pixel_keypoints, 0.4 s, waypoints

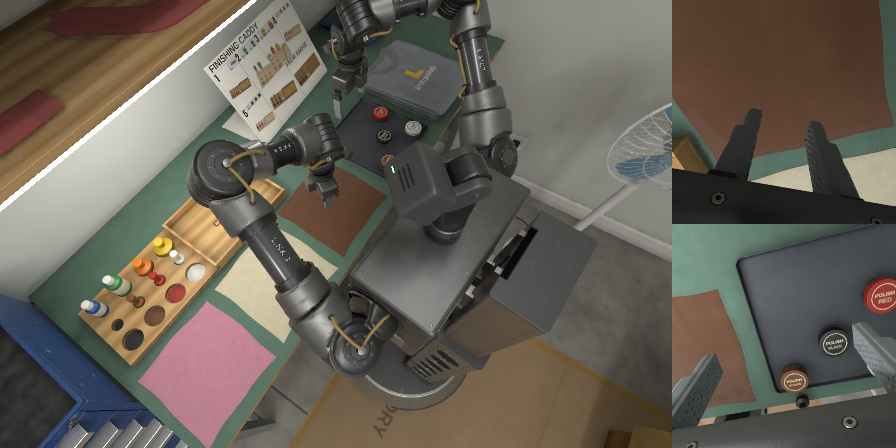R 42 -361 1042, 4 45 89, 55 -75 36, 110. L -33 -75 1008, 4 46 89, 41 80 -43, 38. Base. Camera 958, -4 -45 -89

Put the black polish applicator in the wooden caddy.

R513264500501337499525297500 L488420502495469502487446501 B500500500
